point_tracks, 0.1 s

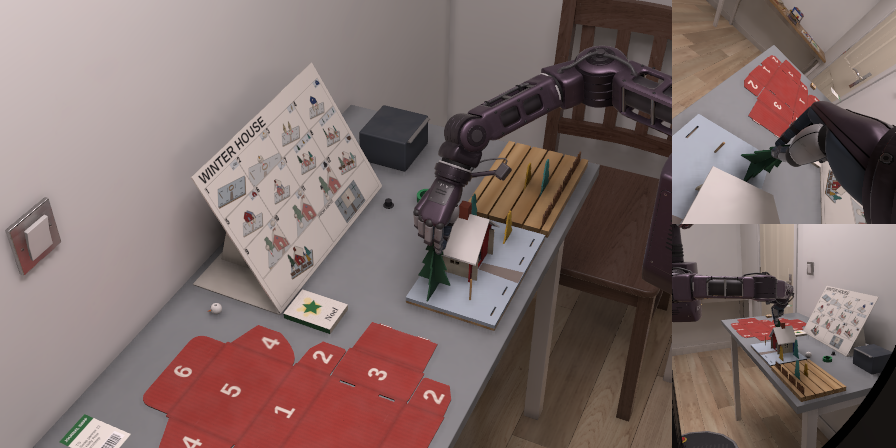R 181 39 1711, 1 80 60, -56 50 -66, 0, tips 13 32 105, 14 45 106, 5 37 59, -8 35 52, -17 34 47. Base. Camera 1242, -5 -78 -63
0: (443.1, 188.7, 1.639)
1: (442.0, 242.3, 1.717)
2: (436.3, 248.2, 1.704)
3: (0.013, 0.032, 0.105)
4: (0.014, 0.045, 0.106)
5: (0.005, 0.037, 0.059)
6: (-0.008, 0.035, 0.052)
7: (-0.017, 0.034, 0.047)
base: (0.000, 0.000, 0.000)

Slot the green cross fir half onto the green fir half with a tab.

0: (443.1, 196.8, 1.648)
1: (441.9, 249.6, 1.727)
2: (436.3, 255.6, 1.714)
3: (0.014, 0.035, 0.104)
4: (0.014, 0.042, 0.104)
6: (-0.008, 0.034, 0.053)
